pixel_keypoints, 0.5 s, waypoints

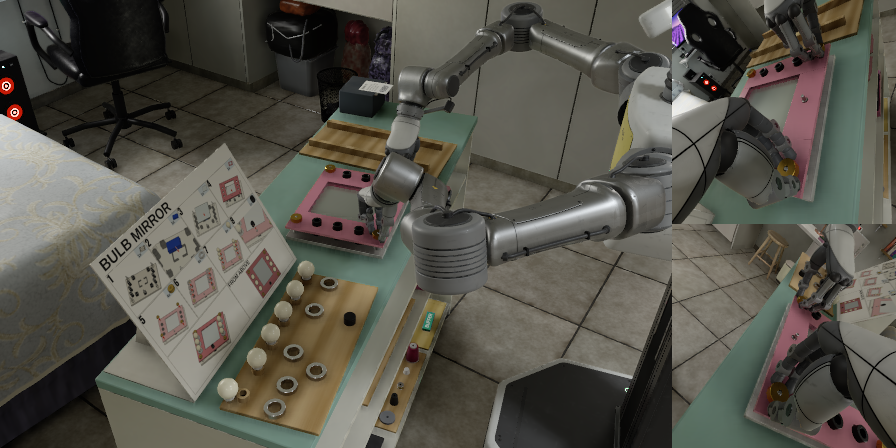R 168 -111 1625, 1 80 60, -42 55 -72, 17, tips 16 33 134, 27 67 136, 6 66 135, -11 44 65. L 95 17 1448, 0 82 57, 33 54 -77, 17, tips 16 -34 134, 26 -67 135, 6 -68 136, -11 -45 63. Base. Camera 1740, -1 -81 -59

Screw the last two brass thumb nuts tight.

R571367500572430493564433506t501515495i497490496m500493497r500501496 L543441499539514504544506496t501483495i498509497m500509497r500499497 B500500500
